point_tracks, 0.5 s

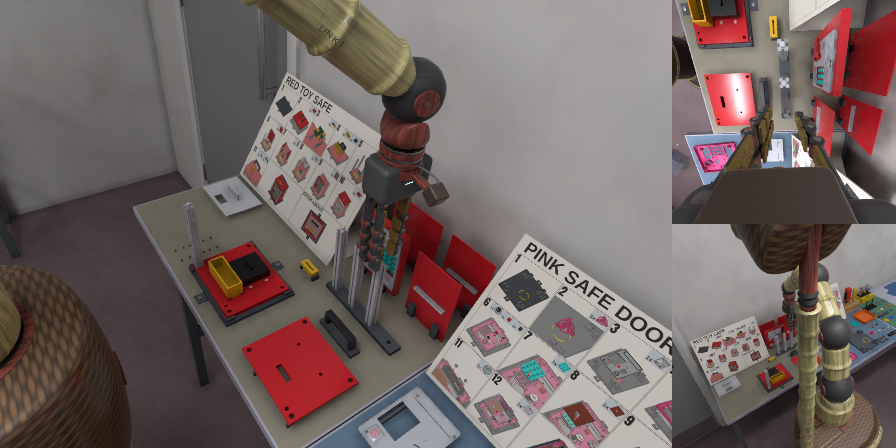R 76 42 761, -8 77 64, 81 -32 49, 36. Base. Camera 1514, 7 -77 -63
0: (392.4, 189.6, 0.684)
1: (367.8, 254.2, 0.747)
2: (393.4, 242.5, 0.774)
base: (0.000, 0.000, 0.000)

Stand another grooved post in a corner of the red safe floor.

0: (390.8, 200.7, 0.697)
1: (367.4, 263.4, 0.760)
2: (392.7, 251.4, 0.787)
